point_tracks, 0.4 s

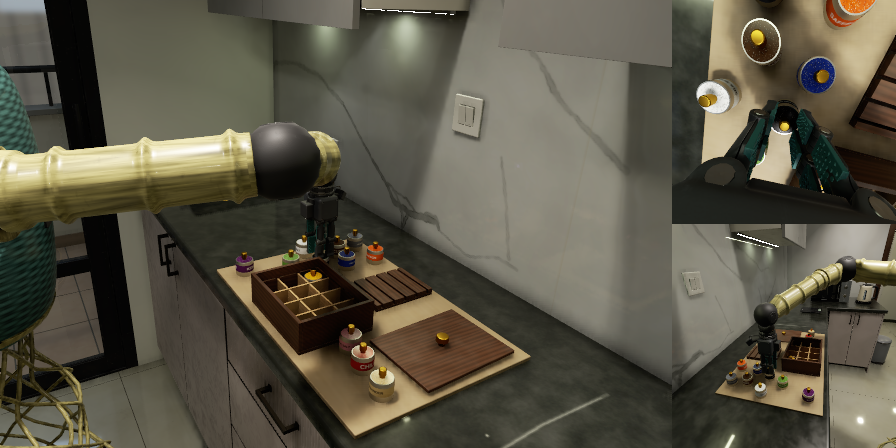R -39 60 1339, -2 91 40, 52 36 -78, 28. Base. Camera 656, 3 -92 -39
0: (319.9, 202.4, 1.290)
1: (314.7, 243.1, 1.357)
2: (324.2, 250.5, 1.320)
base: (0.000, 0.000, 0.000)

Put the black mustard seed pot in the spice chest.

0: (320.0, 202.0, 1.290)
1: (317.5, 244.8, 1.346)
2: (321.5, 248.0, 1.331)
